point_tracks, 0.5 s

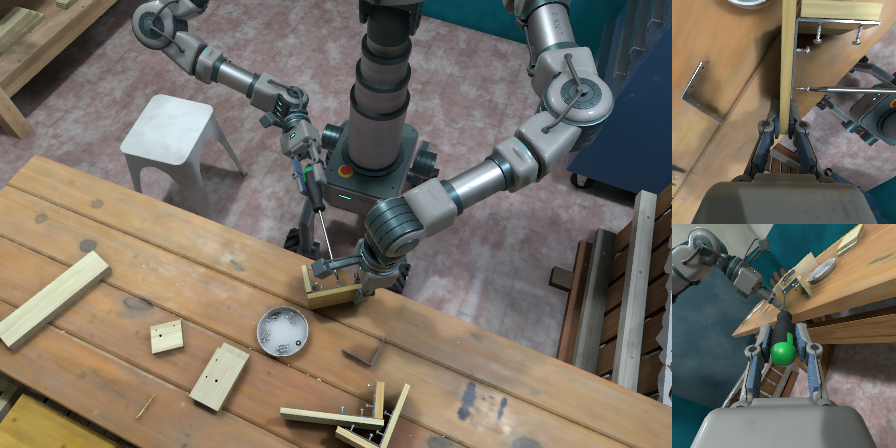R -48 -82 949, 24 84 -50, -76 48 44, 30. L 43 121 858, -18 54 82, -22 -84 50, 8. Base. Camera 1574, 2 -51 -86
0: (298.7, 136.7, 1.009)
1: (320.1, 175.1, 0.938)
2: (301.3, 188.1, 0.960)
10: (376.1, 258.9, 0.759)
11: (357.3, 283.6, 0.864)
12: (361.1, 297.7, 0.851)
base: (0.000, 0.000, 0.000)

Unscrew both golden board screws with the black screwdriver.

0: (298.7, 137.7, 1.011)
1: (309.8, 179.9, 0.942)
2: (312.3, 185.2, 0.959)
10: (375.5, 258.4, 0.759)
11: (357.1, 285.1, 0.863)
12: (359.8, 295.2, 0.853)
